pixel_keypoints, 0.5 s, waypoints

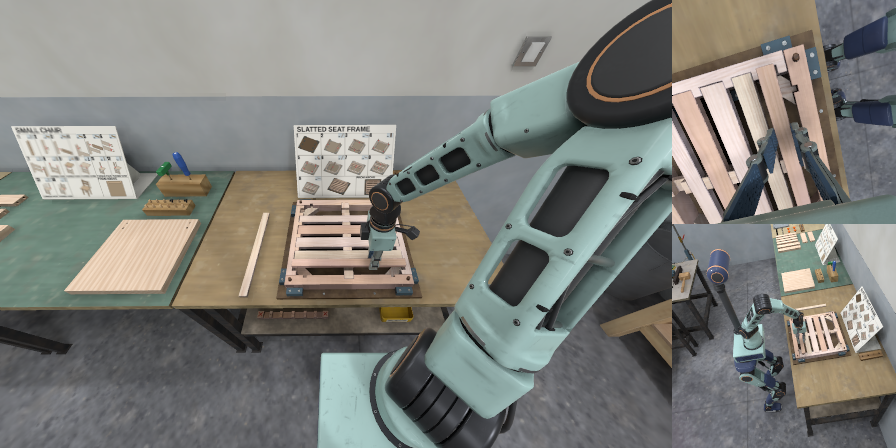R 116 113 704, 0 64 77, 1 77 -64, 25. Base. Head 0 49. Camera 687, 0 -66 -75

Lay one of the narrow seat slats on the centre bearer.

R543534492536549502536565517 B500500500 E500499
